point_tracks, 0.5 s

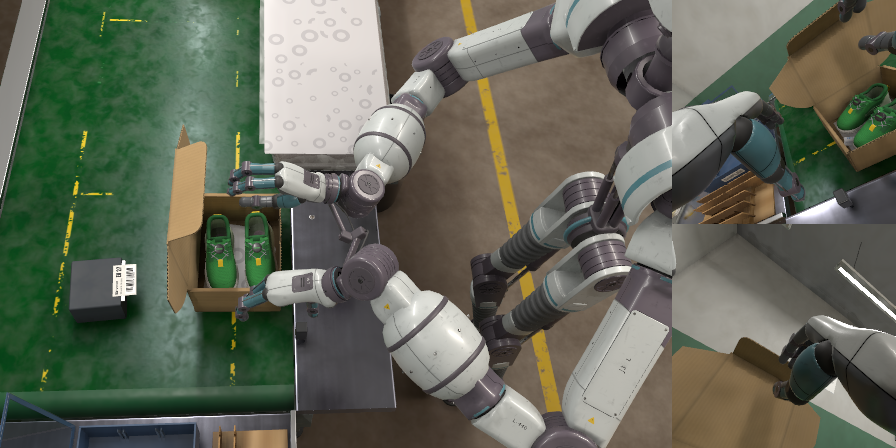R -191 -61 1399, -96 18 22, -28 -48 -83, 36, tips 21 29 153, 30 85 155, 6 85 154. L -111 168 1358, -26 51 82, 96 9 25, 118, tips 22 10 153, 30 -127 154, 6 -128 154. Base. Camera 1480, 8 -51 -85
0: (296.9, 181.8, 1.372)
1: (246.3, 200.2, 1.422)
2: (235.5, 186.0, 1.376)
3: (0.021, 0.029, 0.153)
4: (0.030, 0.085, 0.155)
5: (0.006, 0.085, 0.154)
10: (291.5, 281.2, 1.260)
11: (312.8, 310.2, 1.375)
12: (244.0, 306.1, 1.341)
13: (0.022, 0.010, 0.153)
14: (0.030, -0.127, 0.154)
15: (0.006, -0.128, 0.154)
base: (0.000, 0.000, 0.000)

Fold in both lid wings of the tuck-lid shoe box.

0: (310.8, 127.0, 1.329)
1: (272.7, 161.3, 1.406)
2: (249.6, 145.2, 1.346)
3: (0.021, 0.019, 0.153)
4: (0.030, 0.095, 0.155)
5: (0.006, 0.095, 0.154)
10: (288.1, 287.5, 1.243)
11: (305.9, 316.2, 1.356)
12: (244.5, 312.7, 1.326)
13: (0.021, 0.002, 0.154)
14: (0.030, -0.117, 0.155)
15: (0.006, -0.118, 0.155)
